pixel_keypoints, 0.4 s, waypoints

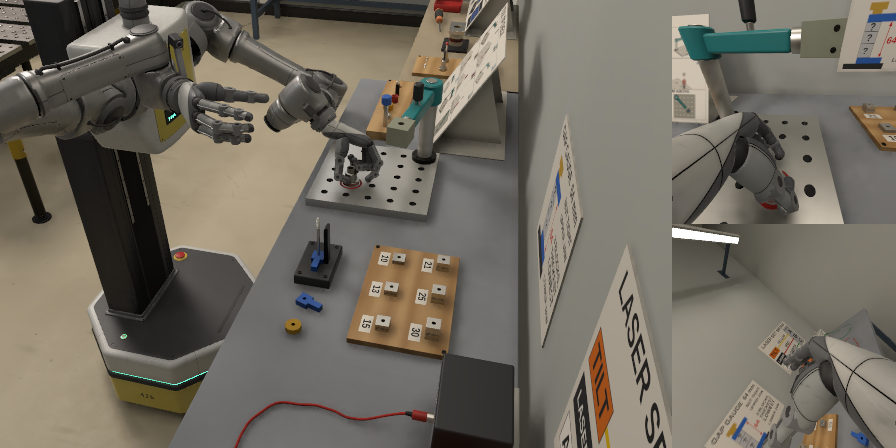R -136 -192 989, 99 10 -7, -11 54 -84, 104, tips 9 -10 133, 25 112 135, 7 113 135, -11 113 131. L 51 -96 1360, 9 99 8, -99 10 -12, 18, tips 16 -27 123, 17 -73 124, 7 -48 80, -11 -44 71. Base. Camera 1621, 0 -80 -60

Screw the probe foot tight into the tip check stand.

R347309506424299506407339506 L512352507510432509521430508t501495497i500500500m500500501r500500498 B499501503
